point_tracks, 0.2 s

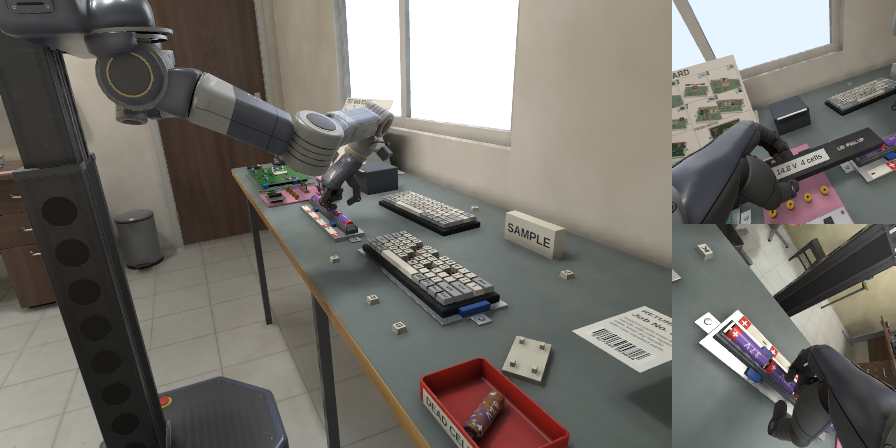R 16 -41 1073, 10 80 59, -92 30 -24, 15, tips 17 25 106, 17 68 106, 7 44 72, -10 40 62, -21 40 57. L -153 -210 1310, 36 93 -3, -91 34 -24, 26, tips 15 -26 124, 24 -67 126, 7 -67 125, -10 -43 56, -22 -42 51. Base. Camera 363, -8 -94 -34
0: (336.3, 165.9, 1.002)
1: (347.4, 205.1, 1.077)
2: (334.7, 209.1, 1.069)
3: (0.017, 0.025, 0.106)
4: (0.017, 0.068, 0.106)
5: (0.007, 0.044, 0.072)
6: (-0.010, 0.040, 0.062)
7: (-0.021, 0.040, 0.057)
10: (272.6, 120.6, 1.314)
11: (279.3, 158.2, 1.305)
12: (293.0, 153.8, 1.316)
13: (0.015, -0.026, 0.124)
14: (0.024, -0.067, 0.126)
15: (0.007, -0.067, 0.125)
16: (-0.010, -0.043, 0.056)
17: (-0.022, -0.042, 0.051)
base: (0.000, 0.000, 0.000)

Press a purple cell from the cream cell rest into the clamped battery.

0: (336.3, 173.0, 1.008)
1: (347.7, 211.4, 1.083)
2: (334.8, 215.6, 1.074)
4: (0.017, 0.068, 0.107)
5: (0.007, 0.043, 0.074)
6: (-0.010, 0.040, 0.063)
7: (-0.021, 0.039, 0.059)
10: (272.3, 120.5, 1.313)
11: (281.3, 157.4, 1.306)
12: (290.5, 154.4, 1.313)
13: (0.017, -0.044, 0.120)
14: (0.023, -0.058, 0.123)
15: (0.006, -0.060, 0.123)
